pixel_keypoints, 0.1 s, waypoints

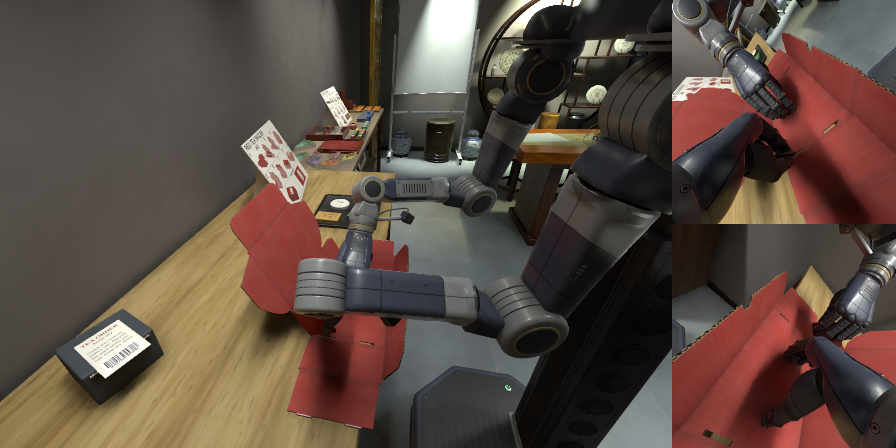R 51 157 737, -8 86 51, -21 48 -85, 92, tips 15 -7 124, 20 100 125, 4 99 125, -13 100 122, -27 99 105. L -16 204 601, -18 83 53, -22 49 -84, 0, tips 15 -40 123, 20 -52 124, 5 -54 125, -12 -56 121, -27 -56 109. Base. Camera 1317, -4 -87 -49

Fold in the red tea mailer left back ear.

R526540511524580506517622516t500503500i501499500m500501500r500500500l500500500 L507594526496665523497653523t505469483i500517491m500510495r500503499l500502500 B500500500
